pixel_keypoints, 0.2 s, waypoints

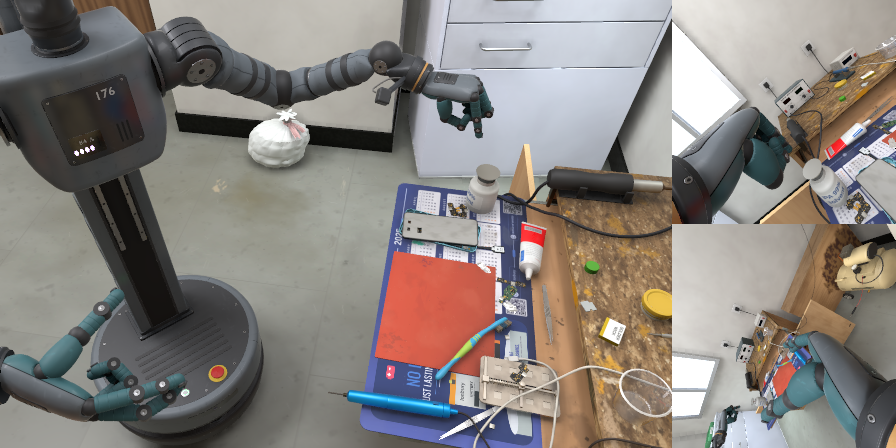R -210 128 593, 74 -50 45, 62 76 -18, 96, tips 15 -12 123, 24 105 124, 6 106 125, -10 40 66, -22 39 60. L 268 -174 1029, 52 71 48, -77 14 63, 0, tips 21 -44 81, 17 -48 125, 6 -43 74, -10 -40 67, -22 -38 59. Camera 820, 0 -69 -73

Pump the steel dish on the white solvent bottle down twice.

R200780500279611500338738500t500500500i500500500m499500500r500500500l501500500 L620305506643376513651374512t500500499i501500500m500500501r500500500l500500500
